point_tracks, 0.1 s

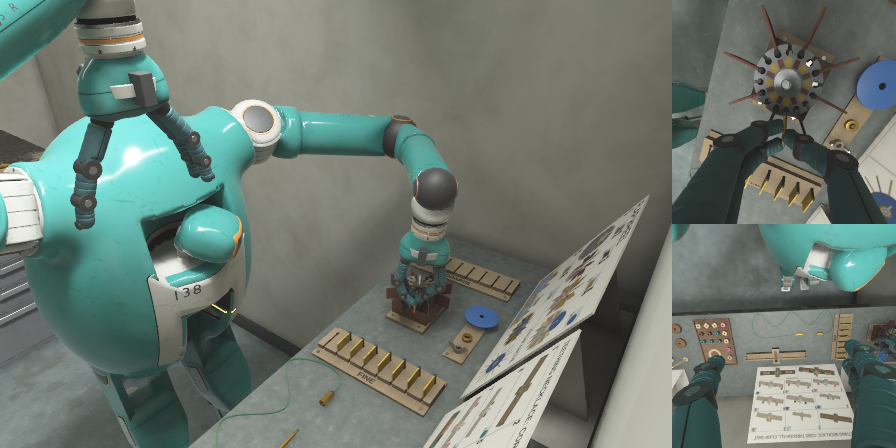R -212 -39 542, 3 87 49, 61 -40 68, 126, tips 0 -75 146, 12 74 147, -12 74 147. L 155 141 929, -5 85 52, 96 19 -22, 0, tips 0 6 144, 12 -6 146, -12 -6 146. Base. Camera 660, -2 -87 -48
0: (120.9, 80.0, 0.483)
1: (84.3, 213.3, 0.492)
2: (198.8, 167.4, 0.592)
3: (0.000, -0.075, 0.146)
4: (0.012, 0.074, 0.147)
5: (-0.012, 0.074, 0.147)
10: (424.3, 244.2, 0.867)
11: (420.2, 296.9, 0.927)
12: (409.9, 294.6, 0.931)
13: (0.000, 0.006, 0.144)
14: (0.012, -0.006, 0.146)
15: (-0.012, -0.006, 0.146)
base: (0.000, 0.000, 0.000)

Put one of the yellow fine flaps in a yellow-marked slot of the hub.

10: (424.2, 245.9, 0.869)
11: (420.1, 298.4, 0.929)
12: (409.8, 296.1, 0.933)
13: (0.000, -0.022, 0.124)
14: (0.012, 0.018, 0.132)
15: (-0.012, 0.018, 0.132)
